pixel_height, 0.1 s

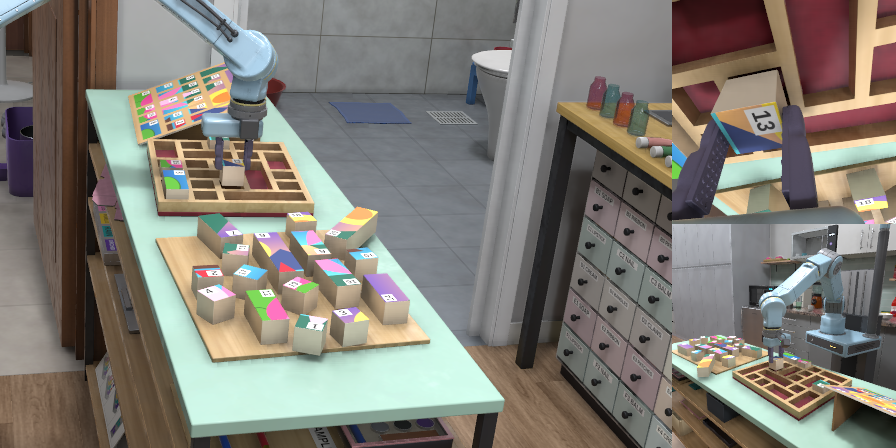R -99 692 1899, 0 100 0, 98 0 20, 38. Base. Camera 763, 4 39 92, 100 -10 0

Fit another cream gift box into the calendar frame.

R243164068500500500494 B500500500
